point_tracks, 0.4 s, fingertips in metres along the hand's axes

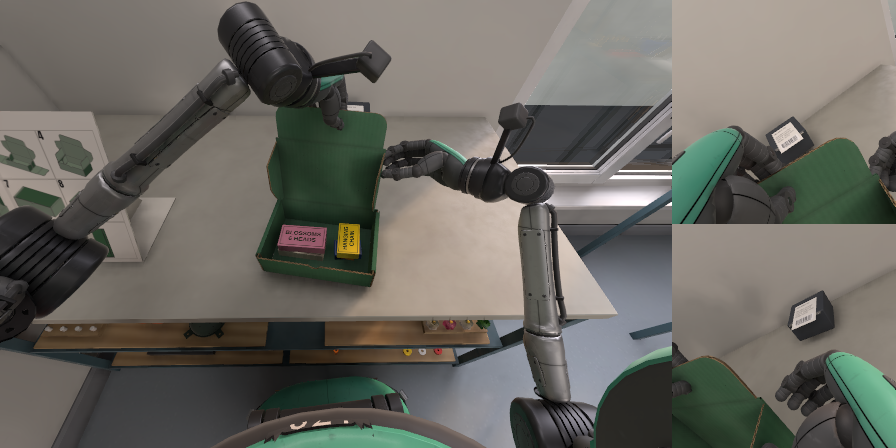R 100 -112 480, -94 12 32, 14 -70 70, 40, tips 14 20 124, 21 75 125, 4 75 125, -12 76 122, -28 78 109. L 5 -173 444, 21 40 89, -19 91 -36, 0, tips 17 -49 119, 20 -59 125, 4 -58 124, -12 -58 122, -28 -61 109. Base. Head -6 46. Camera 1283, 1 -60 -80
0: (456.4, 150.4, 0.442)
1: (387.5, 172.9, 0.459)
2: (387.4, 155.7, 0.501)
3 thumb: (0.014, 0.020, 0.124)
4 index: (0.021, 0.075, 0.125)
5 middle: (0.004, 0.075, 0.125)
6 ring: (-0.012, 0.076, 0.122)
7 little: (-0.028, 0.078, 0.109)
10: (319.9, 57.9, 0.337)
11: (336.5, 129.4, 0.440)
12: (338.6, 120.6, 0.448)
13 thumb: (0.017, -0.049, 0.119)
14 index: (0.020, -0.059, 0.125)
15 middle: (0.004, -0.058, 0.124)
16 ring: (-0.012, -0.058, 0.122)
17 little: (-0.028, -0.061, 0.109)
base: (0.000, 0.000, 0.000)
head: (-0.105, 0.798)

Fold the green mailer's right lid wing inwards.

0: (437.7, 146.1, 0.445)
1: (370.0, 166.7, 0.466)
2: (371.2, 153.1, 0.500)
3 thumb: (0.015, 0.023, 0.124)
4 index: (0.021, 0.067, 0.125)
5 middle: (0.004, 0.068, 0.125)
6 ring: (-0.012, 0.068, 0.122)
7 little: (-0.028, 0.069, 0.109)
10: (320.6, 58.7, 0.338)
11: (336.7, 129.7, 0.442)
12: (338.7, 120.9, 0.449)
13 thumb: (0.020, -0.073, 0.104)
14 index: (0.020, -0.035, 0.113)
15 middle: (0.005, -0.048, 0.119)
16 ring: (-0.011, -0.053, 0.120)
17 little: (-0.027, -0.059, 0.109)
head: (-0.102, 0.798)
